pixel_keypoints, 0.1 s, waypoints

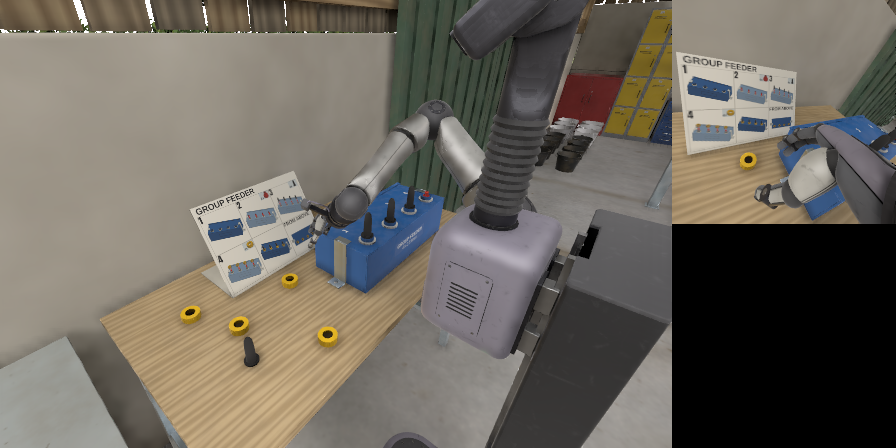R -61 34 848, -49 74 45, 4 -50 87, 51, tips 13 7 105, 20 70 106, 6 71 105, -8 34 55. Base. Camera 713, 0 -86 -50

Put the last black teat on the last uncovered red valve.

R469503451449573441447549436t500500500i500500500m500500500r500500499 B500500500
